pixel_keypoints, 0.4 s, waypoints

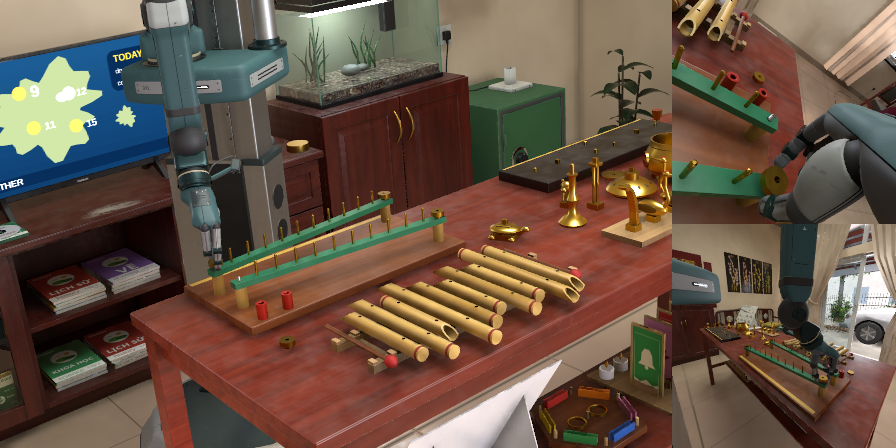R -230 66 1789, 10 93 35, 19 33 -92, 17, tips 12 25 125, 18 70 125, 6 44 70. Base. Camera 1551, -10 -93 -36

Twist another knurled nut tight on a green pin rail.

R370462500378547496380553504t490514500i510487499m500500499 B500500500
